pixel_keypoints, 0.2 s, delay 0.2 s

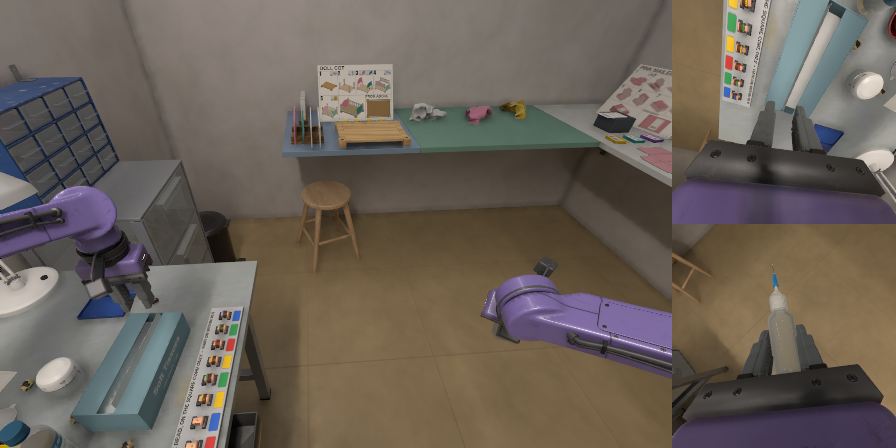R 335 184 624, 31 33 89, 86 31 -41, 34. L -381 148 607, 0 78 62, -98 13 -17, 27. Base. Camera 670, 0 -80 -60

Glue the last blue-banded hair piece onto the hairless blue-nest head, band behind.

R680631498655630497681645500 L159545295197606357229598364 B500500500
